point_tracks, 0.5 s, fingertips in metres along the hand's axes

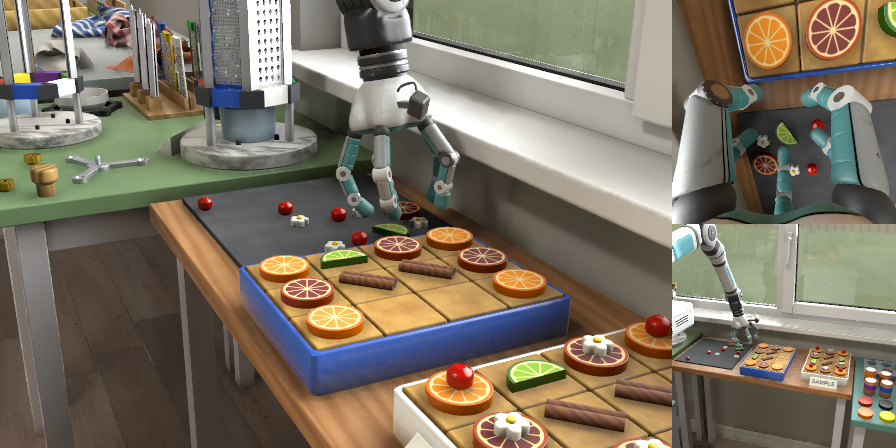R 82 -29 1023, 16 97 20, -77 0 63, 80, tips 0 -53 147, 43 -14 146, 27 36 147, -27 37 147, -43 -14 146. Base. Camera 400, -1 -94 -35
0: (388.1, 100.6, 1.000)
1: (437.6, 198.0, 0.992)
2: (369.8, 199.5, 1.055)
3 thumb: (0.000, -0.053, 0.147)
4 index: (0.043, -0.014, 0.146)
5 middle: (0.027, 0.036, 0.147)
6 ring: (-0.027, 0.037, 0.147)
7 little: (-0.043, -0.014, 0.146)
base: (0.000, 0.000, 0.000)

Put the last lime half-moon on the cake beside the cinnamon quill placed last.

0: (386.0, 106.8, 1.019)
1: (429.9, 201.7, 1.019)
2: (375.8, 203.0, 1.070)
3 thumb: (0.000, -0.042, 0.147)
4 index: (0.038, -0.013, 0.146)
5 middle: (0.024, 0.033, 0.147)
6 ring: (-0.024, 0.033, 0.147)
7 little: (-0.039, -0.013, 0.146)
